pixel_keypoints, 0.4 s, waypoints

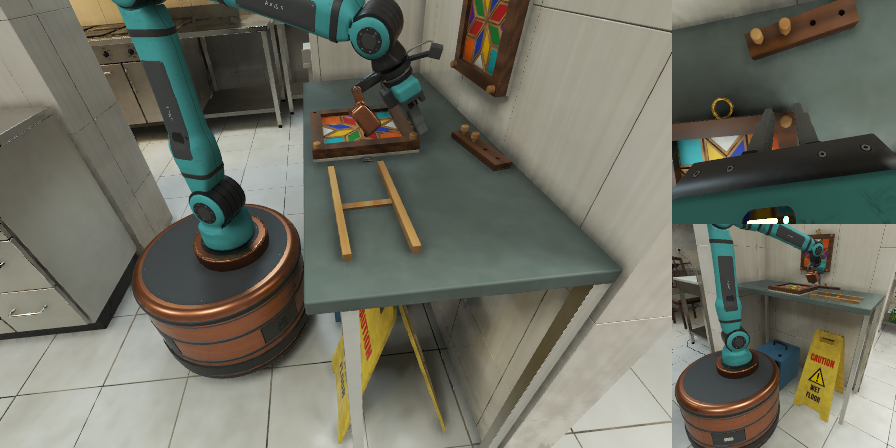R 188 -225 749, 50 62 60, 18 61 -77, 28. Camera 1232, -6 -77 -63

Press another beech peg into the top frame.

R625271500636337491644349490
